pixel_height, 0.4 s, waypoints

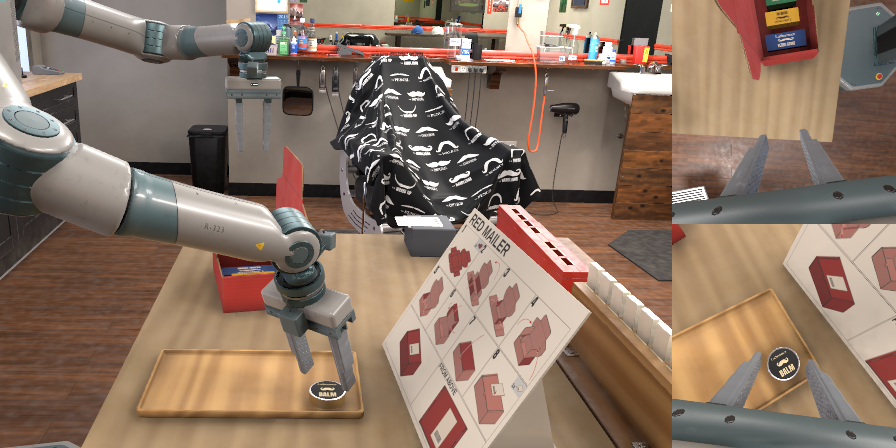R 3 538 924, 21 93 30, 81 0 -58, 69. L -193 337 1649, 0 100 0, -97 0 -25, 50. Base. Camera 594, 1 31 95, 100 -3 0

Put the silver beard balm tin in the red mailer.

R325389025500489500493 L252145257
